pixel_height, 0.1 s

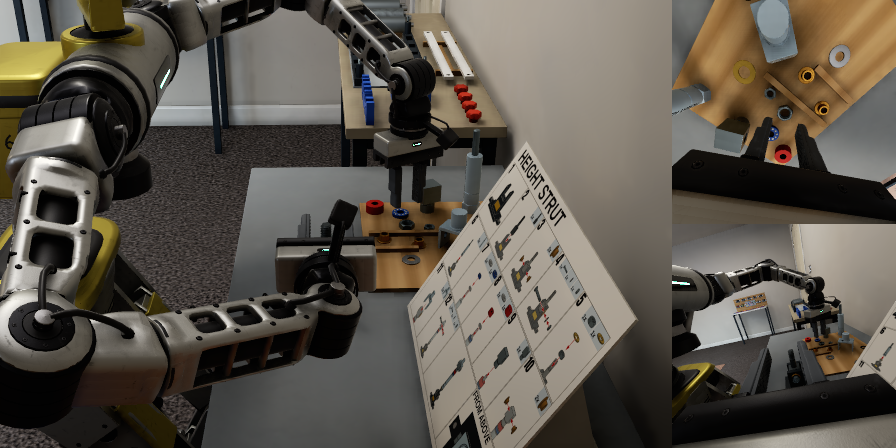R -14 464 886, -2 0 100, 100 -1 2, 37. L 120 604 1256, 0 100 0, -88 0 -48, 33. Base. Camera 669, 0 46 89, 100 0 0

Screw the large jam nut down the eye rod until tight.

R325224205500500500500 L405199061500500500500
